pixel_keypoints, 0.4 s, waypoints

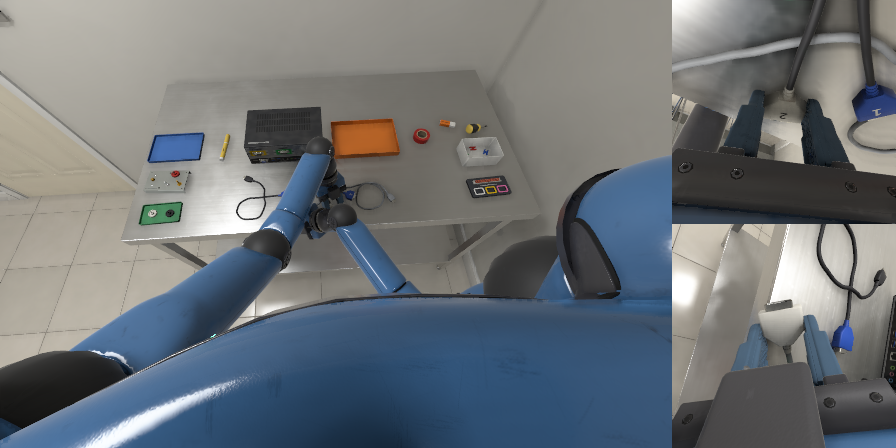R -133 -2 822, -67 5 74, -41 -86 -31, 38. L -7 -54 865, 16 64 75, 86 -46 20, 38. Camera 1629, 0 -42 -91

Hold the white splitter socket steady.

R485495489465501491462492507 L490429483503466484492475485
